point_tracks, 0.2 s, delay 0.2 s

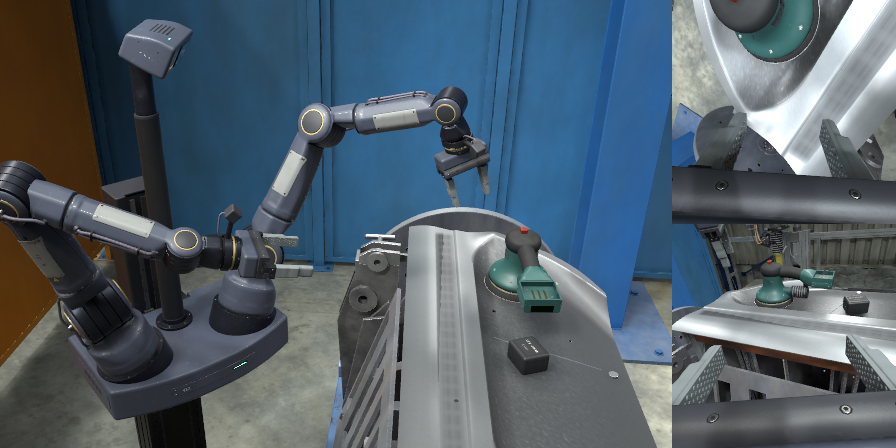R -73 62 1360, 94 6 34, 28 44 -85, 110. L 309 -67 1600, 29 84 46, -92 38 -11, 66. Camera 1963, -1 -89 -45
0: (237.2, 252.1, 1.319)
1: (290.3, 239.4, 1.415)
2: (306.0, 271.5, 1.305)
10: (458.6, 147.7, 1.545)
11: (452.7, 201.1, 1.596)
12: (486.3, 186.9, 1.605)

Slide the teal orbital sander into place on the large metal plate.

0: (260.8, 250.1, 1.348)
1: (310.4, 237.4, 1.446)
2: (328.2, 270.2, 1.338)
10: (480.9, 170.9, 1.472)
11: (482.9, 222.9, 1.534)
12: (519.2, 205.6, 1.520)
